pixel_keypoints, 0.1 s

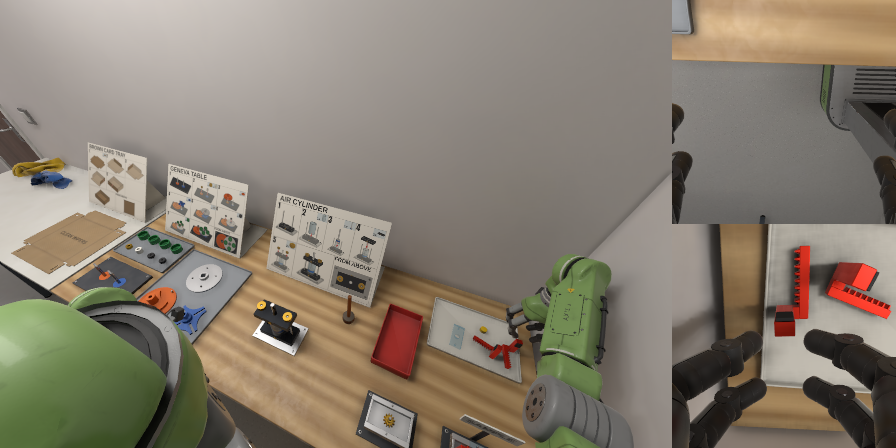R 525 299 708, 0 75 66, -95 -21 24, 26, tips 19 -21 147, 18 21 146, -18 21 147, -18 -21 147. L -360 328 554, 0 75 66, 92 26 -30, 126, tips 18 74 147, 18 -74 147, -18 -74 147, -18 74 147. Base. Camera 781, 0 -75 -66

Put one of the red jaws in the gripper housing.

R707625506694663504673655507t500500500i500500500m500500500r500500501 L309686500
